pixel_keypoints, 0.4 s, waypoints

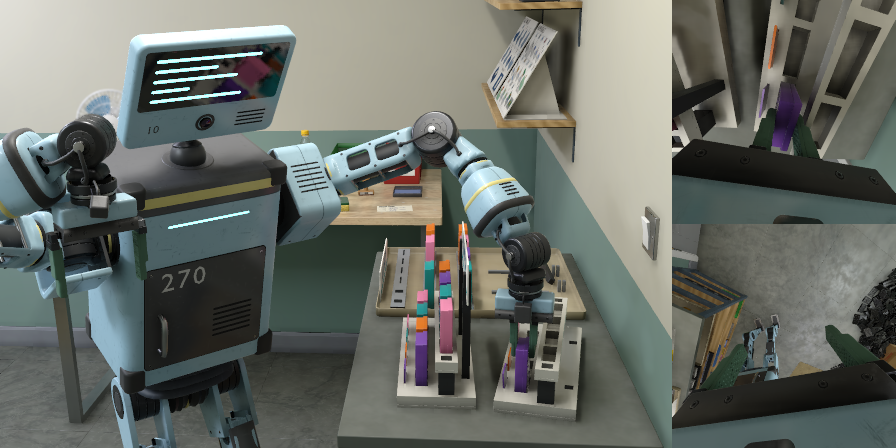R -347 82 1248, 2 96 28, -82 18 -54, 110. L 376 253 1686, 4 96 29, 95 5 -29, 23. Base. Camera 833, -3 -96 -28

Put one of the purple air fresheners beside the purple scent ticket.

R259465500 L687604500700689499670685502 B500500500
